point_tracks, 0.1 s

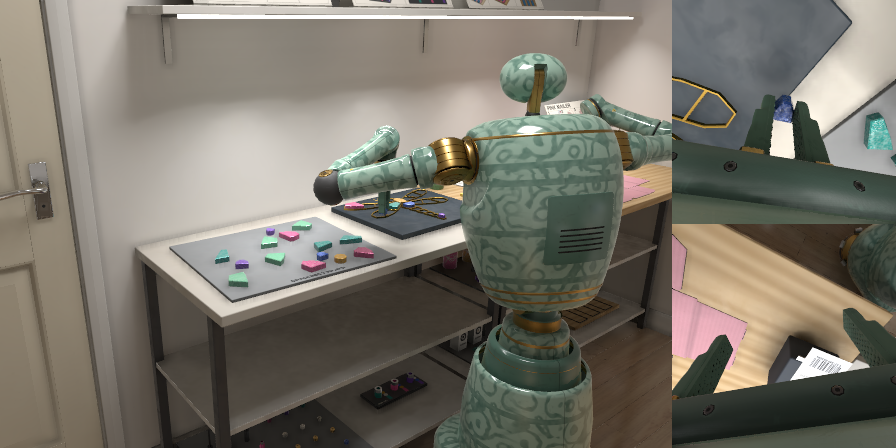R 825 -172 2009, -1 94 33, -25 32 -92, 110. L 148 -49 1871, -1 95 32, -46 28 -84, 19. Base. Camera 638, 0 -95 -32
0: (589.5, 135.1, 1.970)
1: (581.9, 166.6, 2.069)
2: (587.0, 175.9, 1.949)
10: (384.3, 169.0, 1.833)
11: (380.5, 208.7, 1.855)
12: (385.4, 205.4, 1.888)
base: (0.000, 0.000, 0.000)

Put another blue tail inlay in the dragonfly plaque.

0: (589.6, 135.2, 1.970)
1: (581.9, 166.6, 2.068)
2: (587.0, 176.0, 1.949)
10: (399.3, 167.1, 1.859)
11: (395.2, 206.0, 1.883)
12: (400.6, 203.2, 1.912)
